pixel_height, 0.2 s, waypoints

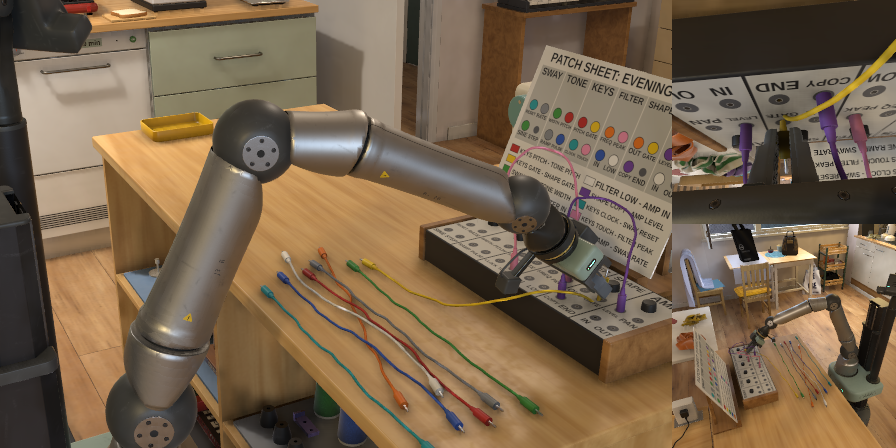R 380 592 1176, 62 71 34, -47 0 88, 10. Base. Camera 677, 0 39 92, 100 0 0

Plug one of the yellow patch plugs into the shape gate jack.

R595270111499500501490 B500500500
